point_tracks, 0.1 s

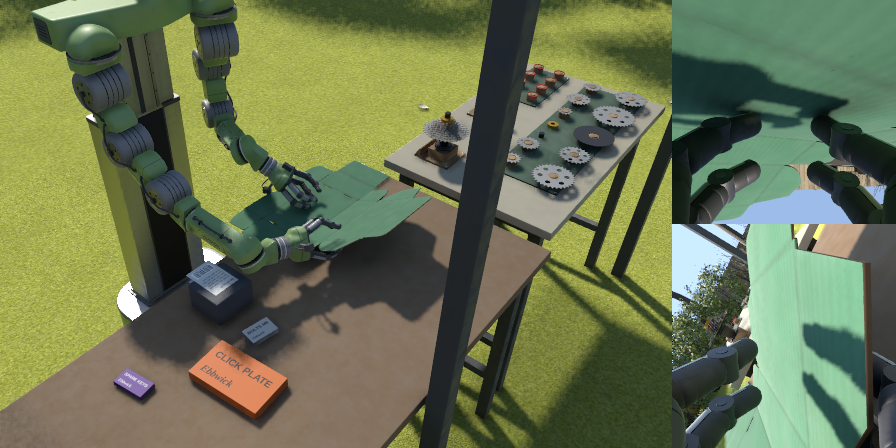R -4 32 1754, 85 -19 49, 15 98 12, 34, tips 18 -24 147, 18 26 147, -18 26 147, -18 -24 146. L -74 -83 1993, 80 55 22, 21 -61 77, 32, tips 18 25 147, 18 -23 146, -18 -24 147, -18 25 147. Base. Camera 2002, 1 -78 -63
0: (294.8, 243.7, 1.695)
1: (332.2, 224.9, 1.750)
2: (335.2, 244.4, 1.757)
3: (0.018, -0.024, 0.147)
4: (0.018, 0.026, 0.147)
5: (-0.018, 0.026, 0.147)
6: (-0.018, -0.024, 0.146)
10: (279.3, 174.1, 1.966)
11: (313.1, 191.5, 2.013)
12: (309.2, 201.1, 1.973)
13: (0.018, 0.025, 0.147)
14: (0.018, -0.023, 0.146)
15: (-0.018, -0.024, 0.147)
16: (-0.018, 0.025, 0.147)
base: (0.000, 0.000, 0.000)

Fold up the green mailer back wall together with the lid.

0: (292.1, 240.2, 1.697)
1: (326.3, 219.4, 1.761)
2: (331.6, 237.4, 1.763)
3: (0.018, -0.025, 0.147)
4: (0.018, 0.023, 0.147)
5: (-0.018, 0.021, 0.146)
10: (279.6, 175.6, 1.971)
11: (313.2, 192.7, 2.020)
12: (309.0, 203.1, 1.978)
13: (0.019, 0.024, 0.147)
14: (0.018, -0.027, 0.148)
15: (-0.018, -0.025, 0.147)
